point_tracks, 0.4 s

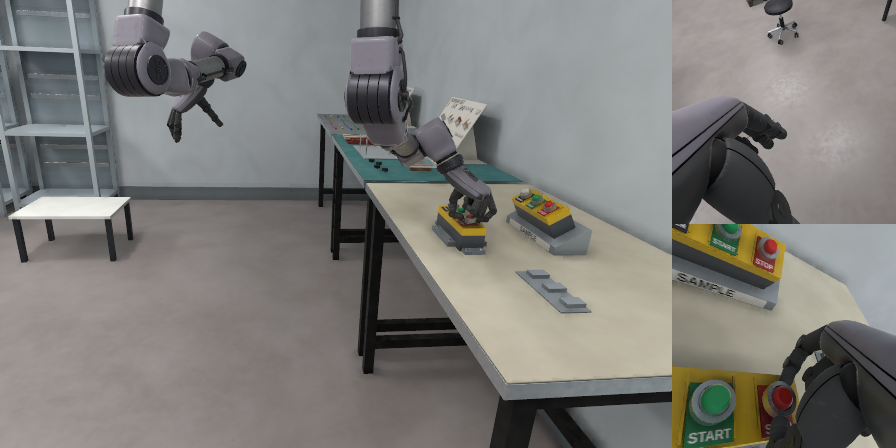R 320 -3 1082, -5 94 33, 90 19 -40, 16, tips 15 24 108, 23 66 110, 5 45 63, -12 43 56, -28 40 51. L -382 -266 1257, 19 76 62, 96 -27 4, 96, tips 15 12 123, 26 -105 124, 5 -106 125, -16 -106 122, -40 -102 103. Base. Camera 1211, 4 -94 -34
0: (476.1, 172.7, 1.042)
1: (461.1, 220.5, 1.089)
2: (476.3, 223.2, 1.075)
3: (0.015, 0.024, 0.108)
4: (0.023, 0.066, 0.110)
5: (0.005, 0.045, 0.063)
6: (-0.012, 0.043, 0.056)
7: (-0.028, 0.040, 0.051)
10: (180.2, 86.6, 1.182)
11: (217.9, 121.9, 1.260)
12: (177.2, 133.0, 1.255)
13: (0.015, 0.012, 0.123)
14: (0.026, -0.105, 0.124)
15: (0.005, -0.106, 0.125)
16: (-0.016, -0.106, 0.122)
17: (-0.040, -0.102, 0.103)
base: (0.000, 0.000, 0.000)

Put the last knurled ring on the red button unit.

0: (477.5, 172.3, 1.043)
1: (463.6, 222.4, 1.074)
2: (476.3, 220.4, 1.092)
3: (0.014, 0.022, 0.108)
4: (0.023, 0.069, 0.110)
7: (-0.027, 0.040, 0.051)
10: (180.3, 86.6, 1.183)
11: (218.0, 121.8, 1.260)
12: (177.4, 132.9, 1.255)
